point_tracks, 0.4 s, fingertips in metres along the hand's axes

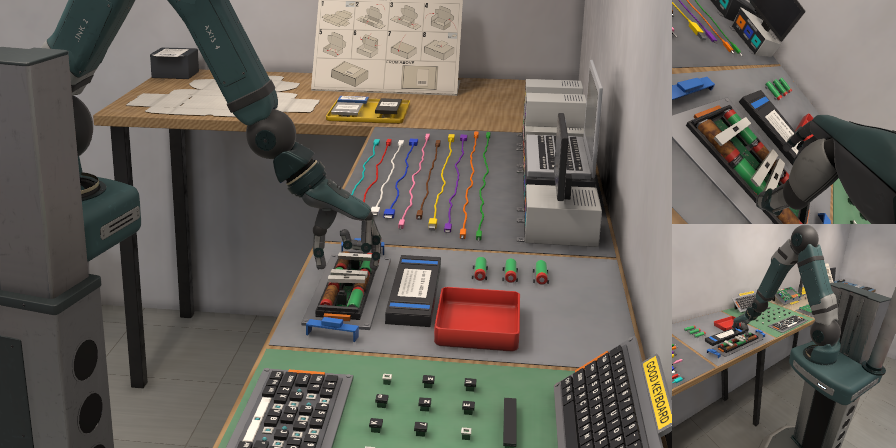R 19 59 1644, 2 96 27, 100 0 -7, 46, tips 15 5 125, 15 88 125, 6 44 71. Base. Camera 681, 0 -94 -35
0: (345.9, 186.3, 1.612)
1: (326.1, 260.0, 1.647)
2: (367.7, 260.3, 1.642)
3 thumb: (0.015, 0.005, 0.125)
4 index: (0.015, 0.088, 0.125)
5 middle: (0.006, 0.044, 0.071)
base: (0.000, 0.000, 0.000)

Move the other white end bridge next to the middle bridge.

0: (351.1, 175.4, 1.657)
1: (333.0, 242.6, 1.711)
2: (372.9, 244.1, 1.701)
3 thumb: (0.016, 0.005, 0.125)
5 middle: (0.006, 0.044, 0.074)
